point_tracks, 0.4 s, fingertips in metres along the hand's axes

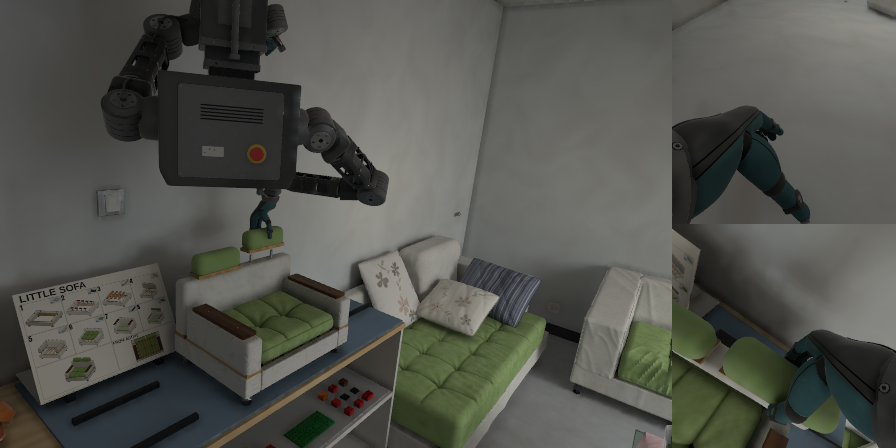R -269 47 1621, 19 98 2, -76 13 63, 55, tips 15 14 124, 21 84 126, 4 84 126, -12 83 122. L -286 -624 1607, -73 34 59, -42 45 -79, 96, tips 15 12 123, 21 -106 124, 4 -106 125, -13 -107 122. Base. Camera 864, 9 -96 -25
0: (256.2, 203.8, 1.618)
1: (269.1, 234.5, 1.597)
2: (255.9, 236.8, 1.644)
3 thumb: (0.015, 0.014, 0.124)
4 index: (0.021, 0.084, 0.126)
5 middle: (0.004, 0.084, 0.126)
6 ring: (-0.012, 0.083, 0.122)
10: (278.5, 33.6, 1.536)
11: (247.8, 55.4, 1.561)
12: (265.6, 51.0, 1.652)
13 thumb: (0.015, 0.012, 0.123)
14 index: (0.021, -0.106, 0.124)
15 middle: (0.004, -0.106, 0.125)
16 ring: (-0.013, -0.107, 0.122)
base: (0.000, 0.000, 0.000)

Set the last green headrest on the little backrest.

0: (255.8, 204.3, 1.611)
1: (267.0, 235.7, 1.597)
2: (256.3, 237.1, 1.635)
3 thumb: (0.016, 0.047, 0.117)
4 index: (0.021, 0.059, 0.121)
5 middle: (0.004, 0.069, 0.123)
6 ring: (-0.012, 0.074, 0.121)
10: (278.6, 33.6, 1.536)
11: (247.9, 55.4, 1.561)
12: (265.7, 51.0, 1.653)
